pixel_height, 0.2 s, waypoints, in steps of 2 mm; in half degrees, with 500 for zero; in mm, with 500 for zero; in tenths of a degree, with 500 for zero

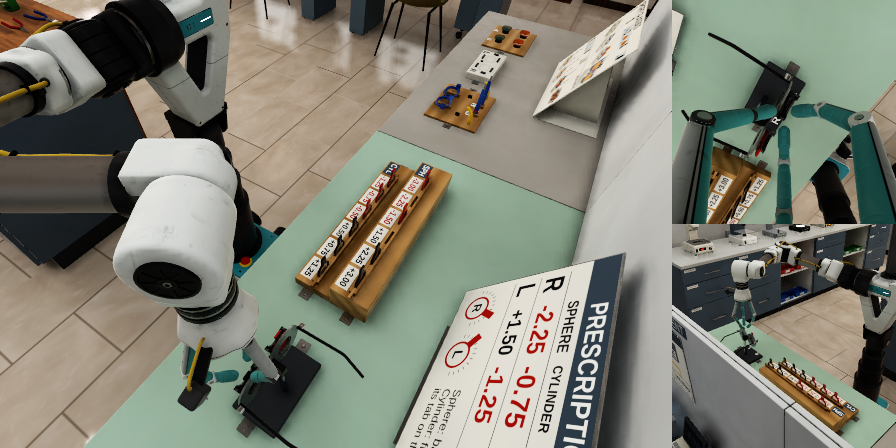R -111 530 169, 2 100 -1, -85 2 53, 21, tips 0 -17 200, 14 8 199, -15 9 200. Base. Camera 1542, 2 78 63, 100 -3 0

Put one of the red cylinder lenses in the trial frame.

R255344513495500495501t500499500i500500500m500500500 B500500500
